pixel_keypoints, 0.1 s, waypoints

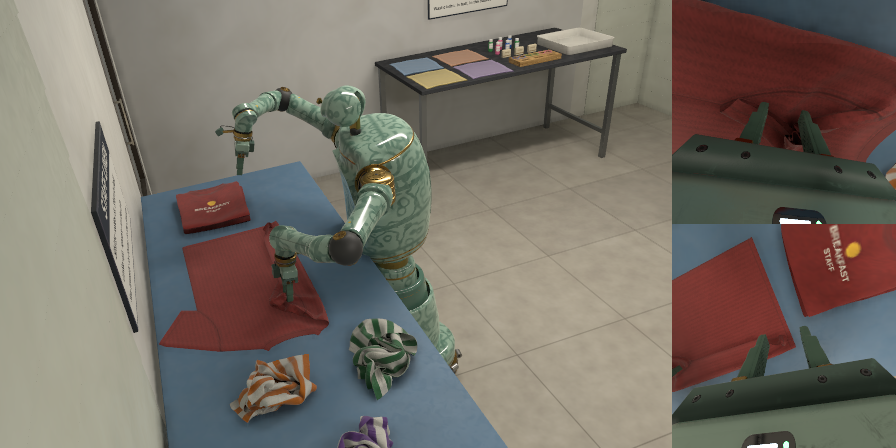R -361 -206 2197, -16 87 47, -18 -50 85, 44. L -156 225 1910, 1 87 49, 31 46 -83, 43. Base. Camera 1986, -9 -85 -51

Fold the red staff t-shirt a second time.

R406372500 L443559496446614496441598496 B500500500
